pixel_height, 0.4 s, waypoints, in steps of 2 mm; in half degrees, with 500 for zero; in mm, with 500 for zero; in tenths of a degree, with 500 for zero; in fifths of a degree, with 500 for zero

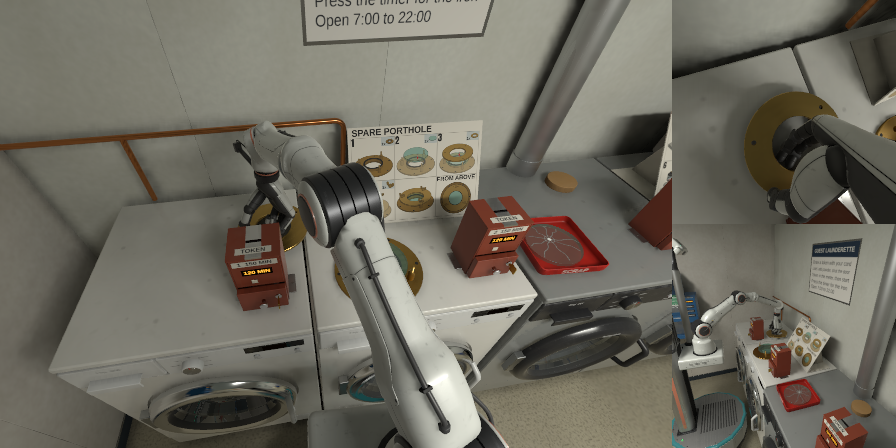R -243 692 630, -51 72 -47, 57 69 44, 46, tips 21 33 176, 33 100 178, 9 100 178, -14 57 94, -30 56 85. Base. Head -6 46. Camera 1587, 0 72 70, 100 0 0

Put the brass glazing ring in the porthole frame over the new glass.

R247237446500500500501t500499500i500500500m500500499r500500500l500500499 B500500500
